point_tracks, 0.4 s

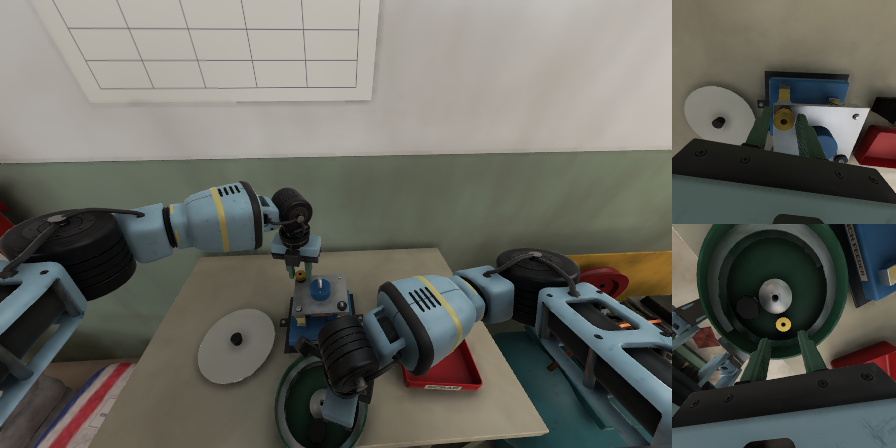R 18 340 434, 1 79 61, 29 -59 76, 39. L -95 133 596, -1 80 60, 99 8 -10, 34. Base. Camera 623, 0 -80 -60
0: (345.2, 374.6, 0.361)
1: (340.1, 416.9, 0.412)
2: (347.9, 381.1, 0.457)
10: (294.8, 239.0, 0.524)
11: (309.3, 274.2, 0.593)
12: (289.5, 272.0, 0.598)
base: (0.000, 0.000, 0.000)

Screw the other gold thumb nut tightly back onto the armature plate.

0: (345.2, 374.6, 0.361)
1: (340.2, 416.9, 0.412)
2: (347.9, 381.1, 0.457)
10: (294.4, 239.1, 0.523)
11: (307.1, 267.7, 0.611)
12: (290.9, 278.8, 0.580)
